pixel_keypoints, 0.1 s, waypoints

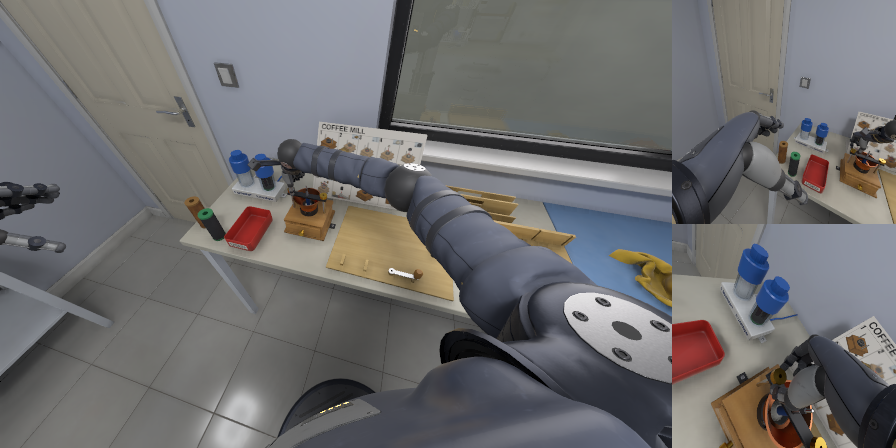R -156 -126 789, 0 66 75, -26 -73 63, 14, tips 18 27 124, 15 67 126, 7 45 70, -10 42 61, -21 41 56. L -470 -11 369, 53 2 85, 50 80 -33, 96, tips 15 12 123, 21 -106 124, 4 -106 125, -13 -107 122, -28 -104 102. Base. Head -24 49. Camera 672, 0 -66 -75

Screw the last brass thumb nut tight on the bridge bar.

R449401500456451495454440504t489500500i509500500m500500499r500500500l500500500 L100481500 B500500500 E504500
